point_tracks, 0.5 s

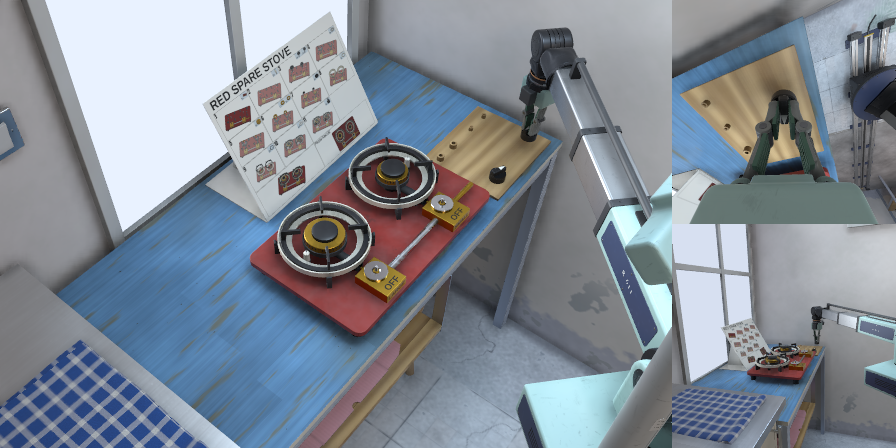R 459 -230 1749, 0 66 75, 54 63 -56, 11. Base. Camera 1241, 0 -66 -75
0: (540.4, 84.5, 1.658)
1: (525.5, 121.6, 1.757)
2: (534.5, 128.9, 1.740)
base: (0.000, 0.000, 0.000)

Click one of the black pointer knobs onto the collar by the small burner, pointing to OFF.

0: (521.8, 78.1, 1.555)
1: (507.4, 120.4, 1.648)
2: (516.2, 123.0, 1.642)
